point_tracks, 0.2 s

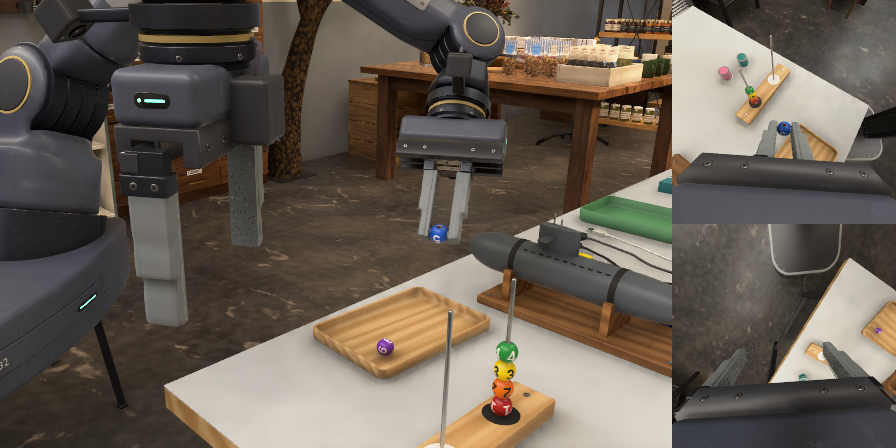R -77 22 407, 0 94 33, 23 -32 92, 110. L 109 6 686, -18 94 -30, -95 -9 29, 19. Camera 396, 0 -94 -33
0: (197.8, 60.3, 0.367)
1: (160.9, 305.2, 0.347)
2: (247.9, 225.3, 0.467)
10: (453.9, 125.8, 0.721)
11: (420.5, 226.9, 0.691)
12: (458.2, 230.5, 0.680)

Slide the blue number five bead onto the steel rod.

0: (197.9, 60.5, 0.368)
1: (161.0, 305.2, 0.348)
2: (247.9, 225.4, 0.467)
10: (477.1, 132.7, 0.692)
11: (453.6, 227.8, 0.633)
12: (491.3, 230.1, 0.626)
